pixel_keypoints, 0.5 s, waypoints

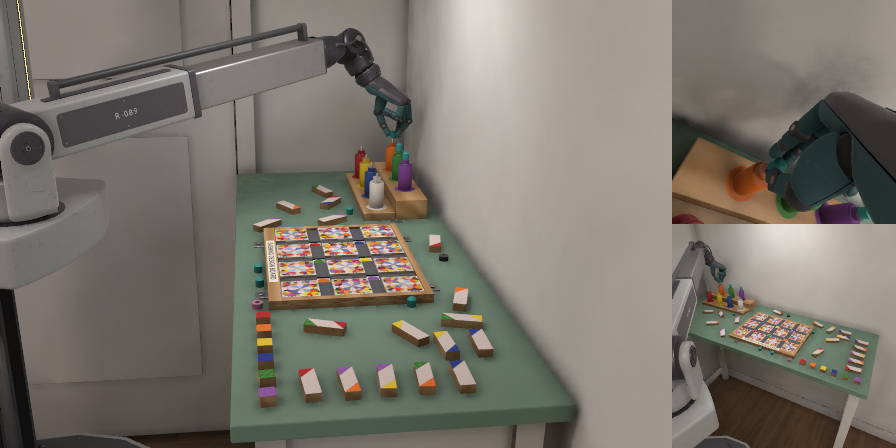R 137 -224 1865, 0 94 33, 100 3 -6, 9, tips 16 36 121, 24 59 122, 7 60 123, -8 29 68, -17 30 60. Base. Camera 557, 0 -94 -34

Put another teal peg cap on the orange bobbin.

R557292502551366502559365502t500504499i500500499m500496499r500500499l501500501 B500500500
